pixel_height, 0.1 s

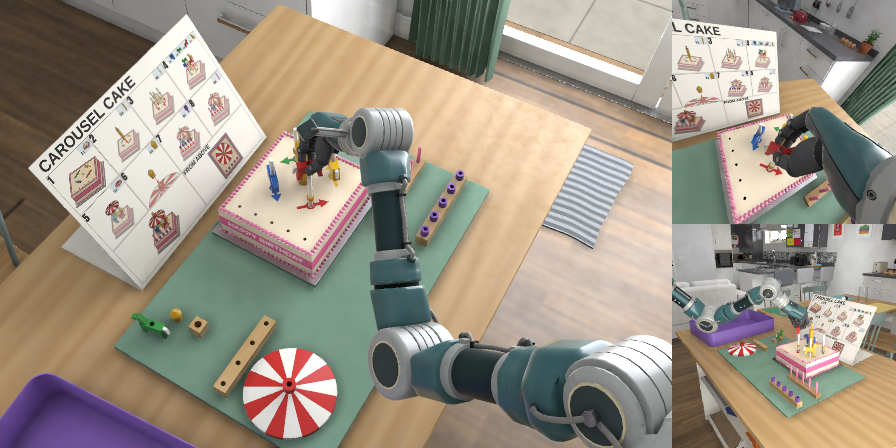R -46 938 769, -36 93 -6, -24 -3 97, 9, tips 16 35 124, 24 60 125, 6 59 125, -10 43 56, -22 42 51. Base. Camera 1143, 0 82 57, 100 0 0

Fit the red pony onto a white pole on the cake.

R309164198501500499491t501513496i499494498m500493497r500500500l501499500 B500500500
